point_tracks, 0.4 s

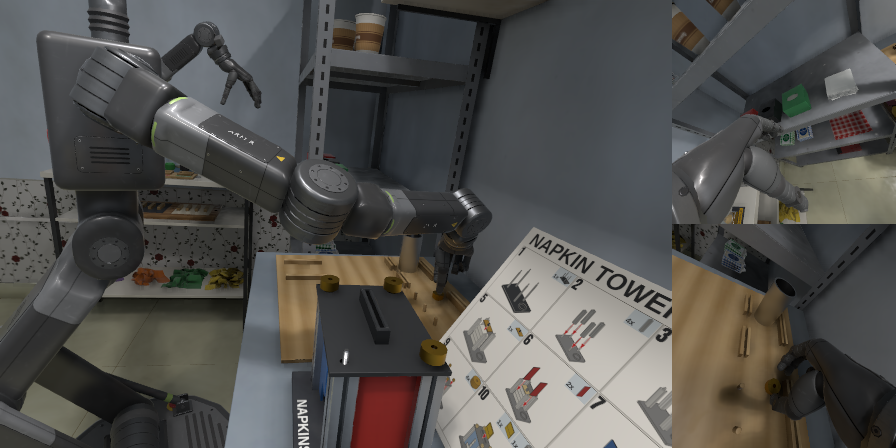R 239 135 818, -9 95 30, 30 -26 92, 36, tips 15 21 124, 24 72 125, 7 73 126, -10 40 66, -21 40 60. L -323 -411 1212, -9 95 30, -88 6 -46, 96, tips 15 12 123, 21 -106 124, 4 -106 125, -13 -107 122, -28 -104 102. Base. Camera 399, 9 -95 -30
0: (449.2, 232.6, 0.782)
1: (438.8, 287.1, 0.792)
2: (439.7, 277.0, 0.844)
3: (0.015, 0.021, 0.124)
4: (0.024, 0.072, 0.125)
5: (0.007, 0.073, 0.126)
6: (-0.010, 0.040, 0.066)
7: (-0.021, 0.040, 0.060)
10: (240.5, 63.7, 1.176)
11: (222.4, 100.2, 1.185)
12: (256.8, 103.6, 1.239)
13: (0.015, 0.012, 0.123)
14: (0.021, -0.106, 0.124)
15: (0.004, -0.106, 0.125)
16: (-0.013, -0.107, 0.122)
17: (-0.028, -0.104, 0.102)
base: (0.000, 0.000, 0.000)

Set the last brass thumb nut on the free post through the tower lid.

0: (449.5, 232.8, 0.780)
1: (439.1, 287.5, 0.789)
2: (440.0, 277.4, 0.841)
3: (0.014, 0.022, 0.124)
7: (-0.022, 0.040, 0.059)
10: (240.5, 63.7, 1.176)
11: (222.4, 100.3, 1.185)
12: (256.8, 103.6, 1.239)
